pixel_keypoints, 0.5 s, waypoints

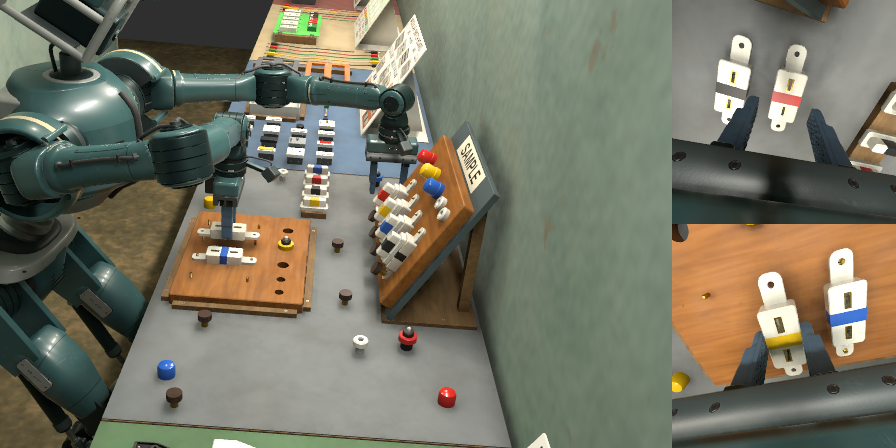R -213 6 1544, -8 88 47, -2 47 -88, 35. L 114 -79 1755, -8 89 46, -100 -6 -5, 54. Base. Camera 1595, 8 -88 -46

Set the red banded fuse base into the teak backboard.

R395424503395502492393509512 L553384505531456505563459505 B500500500
